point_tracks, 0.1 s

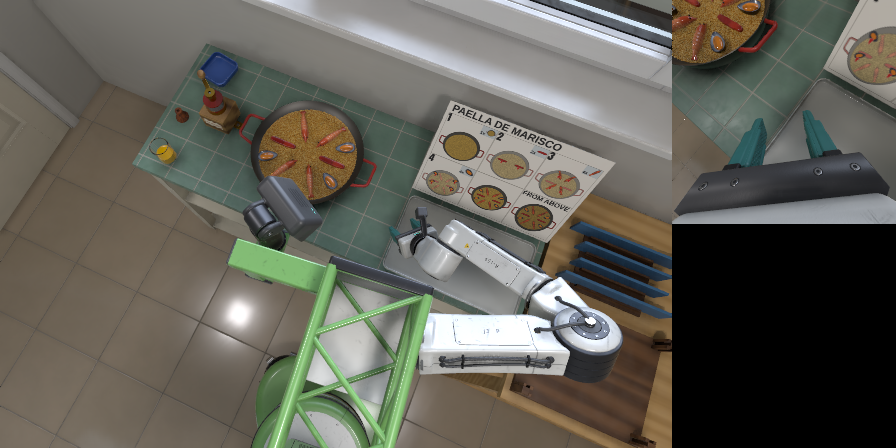R 183 12 1170, -22 -32 92, 93 -35 10, 52. Base. Camera 2004, 0 -27 -96
0: (420.2, 243.5, 1.060)
1: (390.4, 232.0, 1.167)
2: (414.5, 222.6, 1.174)
base: (0.000, 0.000, 0.000)

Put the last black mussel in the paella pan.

0: (436.8, 258.5, 1.056)
1: (406.3, 244.2, 1.164)
2: (431.0, 235.8, 1.169)
